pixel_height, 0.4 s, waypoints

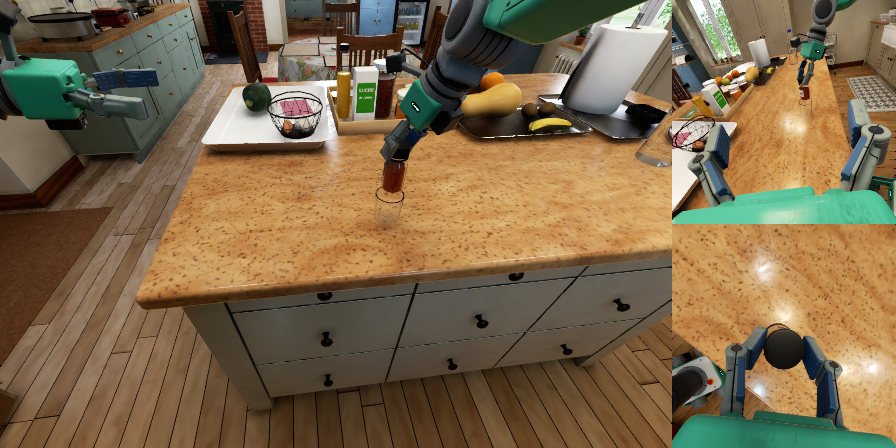R 112 250 475, -28 89 36, 80 0 61, 39. L -251 133 412, 94 13 33, 33 -1 -94, 116. Camera 422, 0 68 74, 100 0 0

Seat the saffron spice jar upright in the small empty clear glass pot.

R392165136501500499489 L151091290500500500500
